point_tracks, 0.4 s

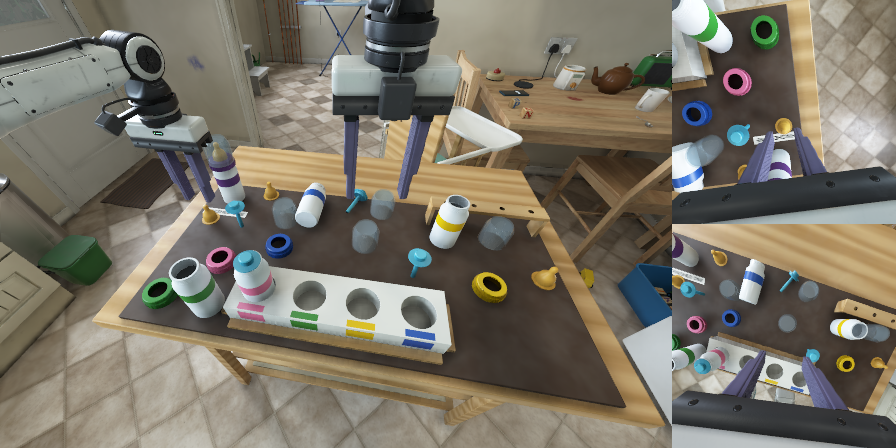R 61 -53 389, 0 70 72, 100 0 0, 67. L -300 -66 571, 0 70 72, -99 -12 11, 37. Base. Head 0 46. Camera 1309, 0 -70 -72
0: (387.5, 104.6, 0.302)
1: (346.6, 187.0, 0.389)
2: (404.9, 187.1, 0.389)
10: (173.5, 142.3, 0.485)
11: (185.5, 191.5, 0.574)
12: (209.9, 194.2, 0.568)
base: (0.000, 0.000, 0.000)
head: (0.002, 0.798)

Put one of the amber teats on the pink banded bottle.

0: (387.4, 104.5, 0.302)
1: (346.6, 187.0, 0.388)
2: (404.9, 187.1, 0.388)
10: (179.9, 153.1, 0.502)
11: (190.5, 199.3, 0.591)
12: (214.2, 202.0, 0.585)
